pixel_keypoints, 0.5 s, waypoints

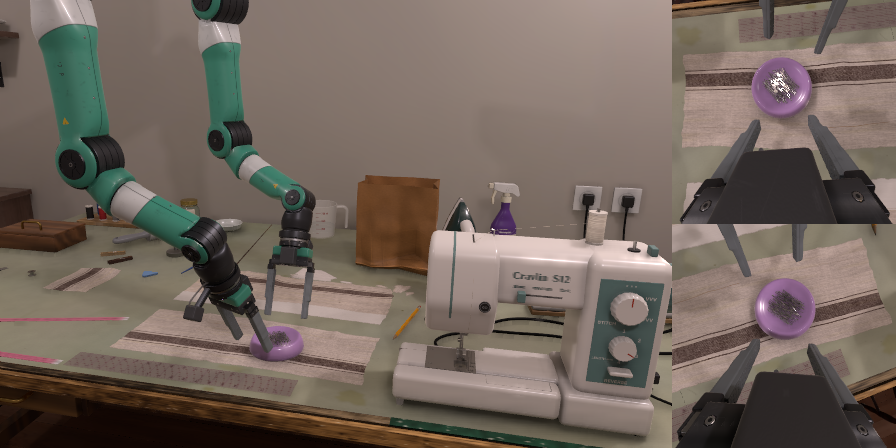R -162 221 996, 24 79 56, 80 16 -58, 70. L -107 187 1115, -10 98 -15, -98 -7 21, 70. Base. Camera 530, 1 -96 -26

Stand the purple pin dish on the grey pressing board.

R408621534407683522440703523 L454576484430656498470663497 B500500500
